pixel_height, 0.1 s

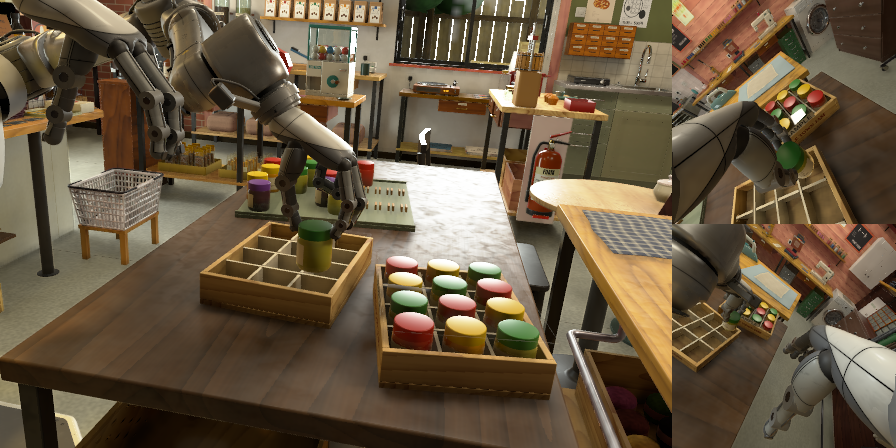R -212 112 562, 0 100 0, 98 0 -20, 104, tips 9 -10 133, 25 112 135, 6 113 135, -11 113 131. L -8 237 702, 1 100 0, -98 0 19, 37, tips 14 -22 134, 26 -76 135, 7 -74 135, -11 -47 60. Base. Camera 365, 2 32 95, 100 -6 0

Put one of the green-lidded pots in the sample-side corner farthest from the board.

R112136253t500500500i500500500r500500500 L317235112500500500485t498484497i499508498m499506498r500501500 B500500500
